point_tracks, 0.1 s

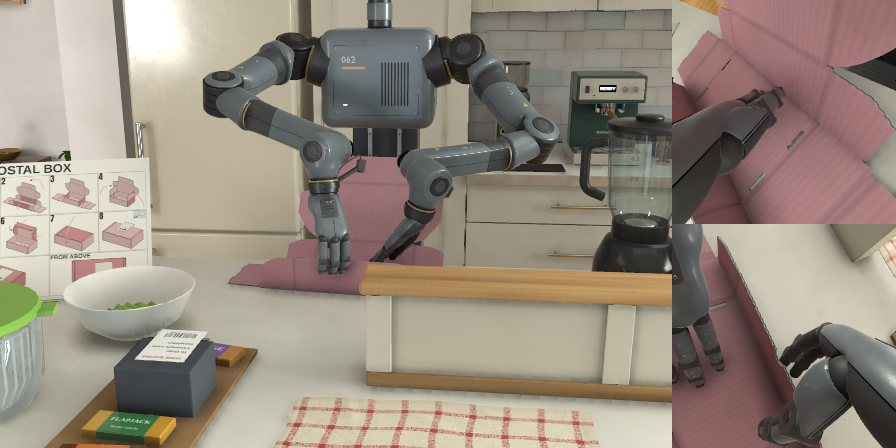R -8 65 1670, -10 74 66, 23 66 -71, 60, tips 17 8 124, 27 85 125, 6 85 125, -16 85 121. L 167 111 1709, 29 95 11, 85 -21 -48, 31, tips 58 -103 74, 33 -144 94, 6 -158 95, -22 -144 97. Base. Camera 1515, -2 -96 -27
0: (337.1, 210.6, 1.590)
1: (326.9, 240.9, 1.698)
2: (335.8, 267.6, 1.641)
3: (0.017, 0.008, 0.124)
4: (0.027, 0.085, 0.125)
5: (0.006, 0.085, 0.125)
6: (-0.016, 0.085, 0.121)
10: (397.0, 221.5, 1.696)
11: (424.0, 272.8, 1.697)
12: (402.4, 277.0, 1.722)
13: (0.058, -0.103, 0.074)
14: (0.033, -0.144, 0.094)
15: (0.006, -0.158, 0.095)
16: (-0.022, -0.144, 0.097)
base: (0.000, 0.000, 0.000)

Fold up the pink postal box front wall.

0: (338.7, 210.0, 1.598)
1: (322.1, 241.4, 1.700)
2: (335.5, 266.1, 1.650)
3: (0.017, 0.008, 0.123)
4: (0.026, 0.076, 0.125)
10: (395.8, 225.8, 1.699)
11: (422.6, 276.2, 1.701)
12: (407.7, 280.1, 1.718)
13: (0.057, -0.103, 0.074)
14: (0.034, -0.143, 0.097)
15: (0.006, -0.141, 0.113)
